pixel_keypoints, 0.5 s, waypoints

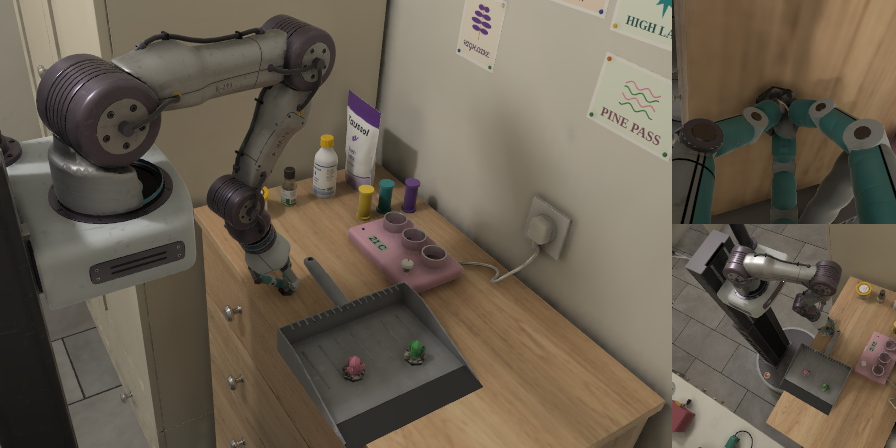R -89 96 1161, 25 57 79, 92 -38 -2, 9, tips 0 -10 123, 9 5 123, -12 7 123. Camera 787, 6 -81 -58

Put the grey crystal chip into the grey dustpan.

R426513489444574490455568490t500508496i489494494m511494494
